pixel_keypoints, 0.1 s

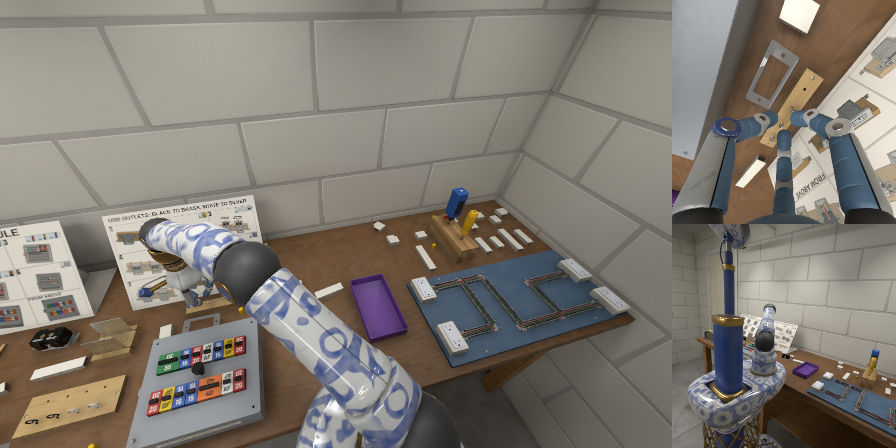R -394 210 747, 0 75 67, -26 -64 72, 18, tips 0 -17 146, 15 9 146, -14 9 146. Base. Camera 1624, 0 -74 -67

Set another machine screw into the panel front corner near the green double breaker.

R353569542368612543369600533t500500500i500500500m500500500
